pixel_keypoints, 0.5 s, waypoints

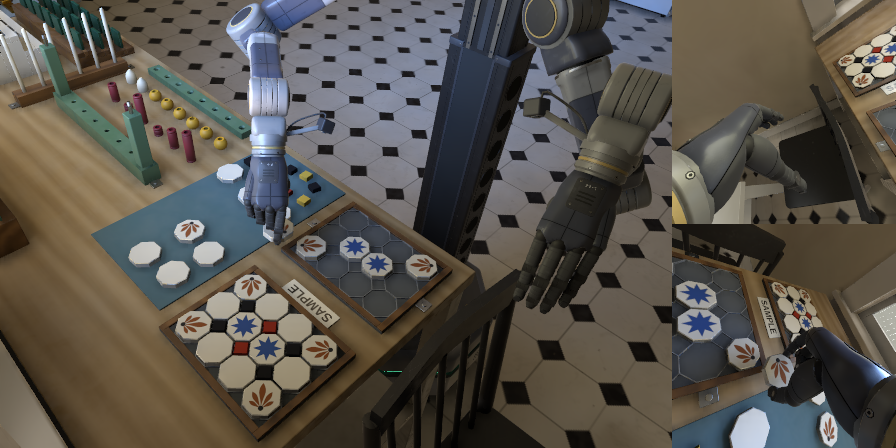R -108 6 974, -4 72 70, 3 70 -71, 34, tips 15 12 124, 15 78 125, 6 44 64, -10 41 57, -22 41 52. L 270 57 692, -4 72 69, 56 -56 61, 96, tips 15 12 123, 21 -106 124, 4 -106 125, -13 -107 122, -28 -104 102. Base. Camera 741, 4 -72 -69

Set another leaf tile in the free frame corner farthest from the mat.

R500475441502539440492561452t501513499i501487498m500501499r500502499l500500500 L733462500 B500500500
